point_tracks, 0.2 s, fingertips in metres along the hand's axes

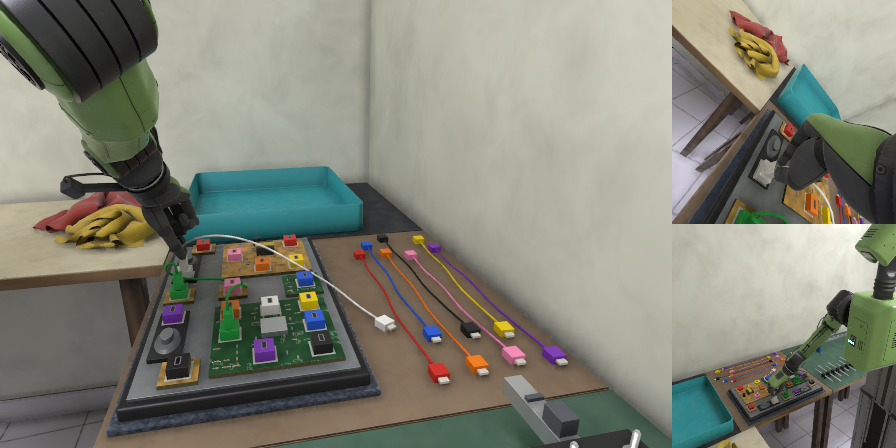R -256 42 738, 26 89 36, -16 -33 93, 0, tips 15 38 124, 16 57 125, 6 44 74, -10 40 66. Base. Camera 359, -1 -95 -32
0: (150.1, 181.2, 0.695)
1: (179.1, 250.8, 0.729)
2: (181.0, 246.2, 0.748)
3 thumb: (0.015, 0.038, 0.124)
4 index: (0.016, 0.057, 0.125)
5 middle: (0.006, 0.044, 0.074)
6 ring: (-0.010, 0.040, 0.066)
base: (0.000, 0.000, 0.000)

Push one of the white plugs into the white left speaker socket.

0: (151.7, 183.9, 0.695)
1: (180.6, 253.5, 0.729)
2: (182.5, 248.9, 0.747)
3 thumb: (0.015, 0.041, 0.123)
4 index: (0.017, 0.052, 0.123)
5 middle: (0.006, 0.043, 0.074)
6 ring: (-0.010, 0.040, 0.065)
